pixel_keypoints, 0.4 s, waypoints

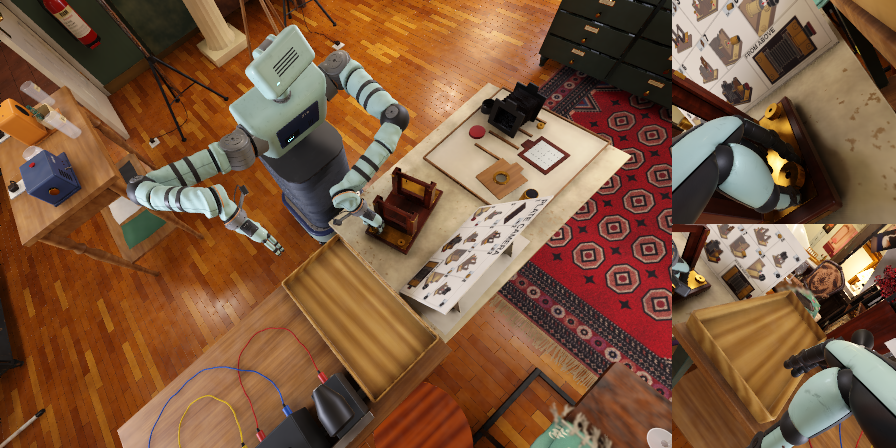R -199 52 897, 20 40 89, 75 52 -40, 81, tips 13 -10 103, 18 89 104, 3 90 105. L 141 19 1078, 20 40 89, -90 -29 34, 7, tips 4 -25 105, 22 -53 106, 5 -37 59. Base. Camera 1037, -20 -40 -89

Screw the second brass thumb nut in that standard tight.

R415501500 L535485500535506499540507502t493500500i507500500m500500500 B500500500
